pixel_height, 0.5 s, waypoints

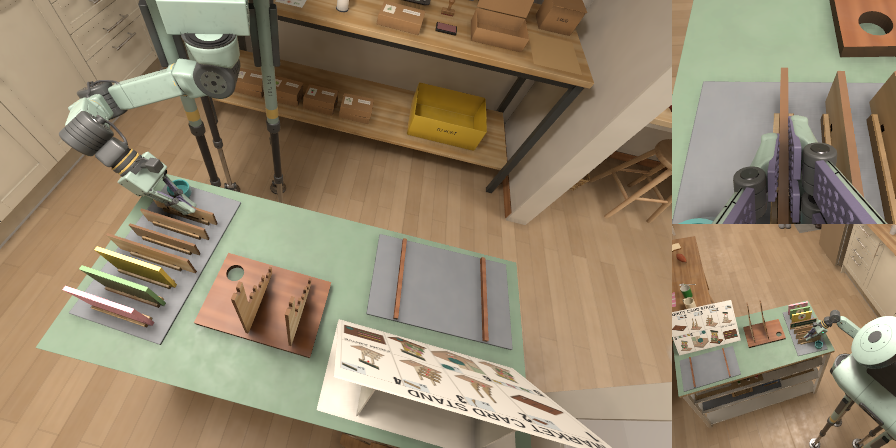R -306 699 451, 64 74 -19, -28 0 -96, 5. Base. Camera 762, 9 85 51, 99 -10 0

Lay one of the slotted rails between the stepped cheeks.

R220215132500499499495 B500500500
